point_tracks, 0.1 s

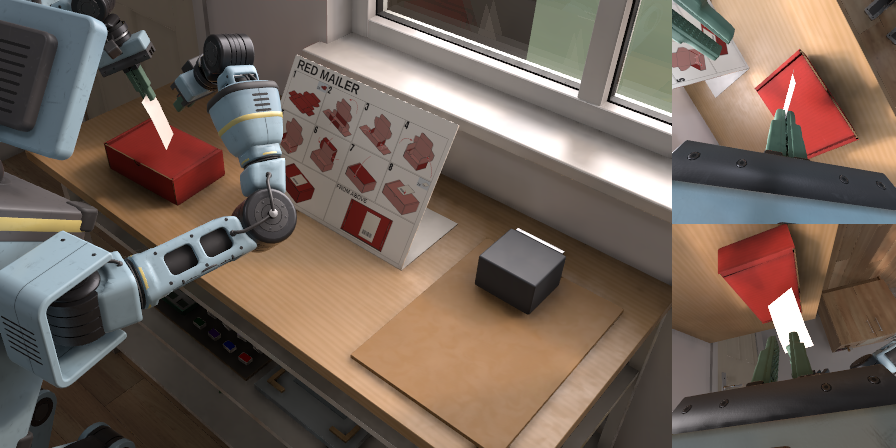R -303 -242 1495, -54 29 79, -64 46 -61, 15. L -391 -269 1560, 38 77 52, -93 31 22, 0. Base. Camera 1009, 0 -77 -64
0: (207.8, 74.7, 1.401)
1: (190.1, 98.6, 1.506)
2: (176.6, 104.9, 1.485)
10: (116.7, 42.3, 1.498)
11: (142.9, 95.4, 1.562)
12: (151.3, 92.1, 1.558)
base: (0.000, 0.000, 0.000)

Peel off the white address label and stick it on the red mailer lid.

0: (212.1, 72.7, 1.406)
1: (195.3, 102.2, 1.509)
2: (183.2, 107.8, 1.489)
10: (115.6, 43.5, 1.491)
11: (144.5, 93.9, 1.564)
12: (152.1, 91.7, 1.555)
